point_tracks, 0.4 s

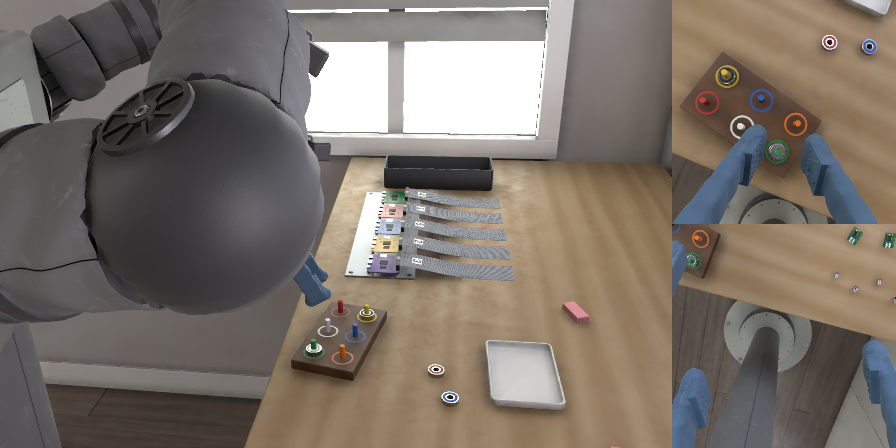R -106 2 640, 3 91 42, 28 40 -87, 124. L -29 79 875, 45 79 41, 10 41 -91, 30. Camera 560, -3 -91 -42
0: (211.4, 102.8, 0.590)
1: (215.2, 198.1, 0.703)
2: (235.9, 258.4, 0.577)
10: (268.2, 210.2, 0.825)
11: (314.6, 292.8, 0.852)
12: (311.9, 273.8, 0.897)

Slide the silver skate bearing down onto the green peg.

done
